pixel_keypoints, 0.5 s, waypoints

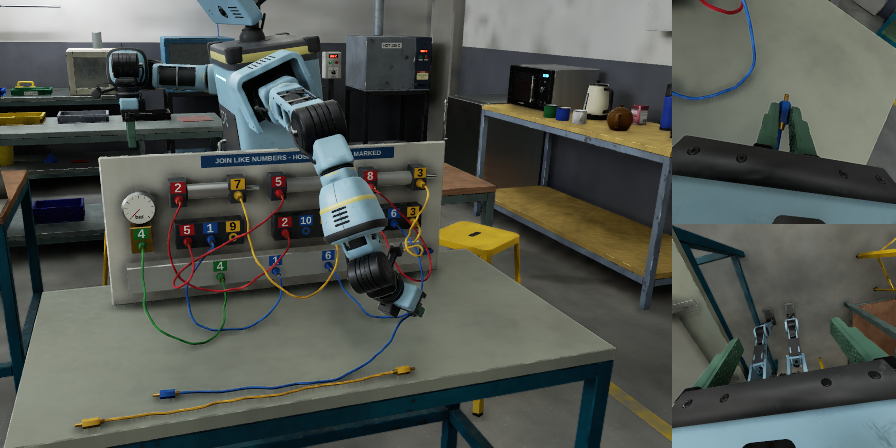R -588 -243 1879, -1 95 30, -32 -29 90, 110. L 170 184 1409, 50 44 75, 75 20 -63, 14. Base. Camera 671, 1 -95 -30

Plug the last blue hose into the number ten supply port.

R293310500 L543574537550598555542597542
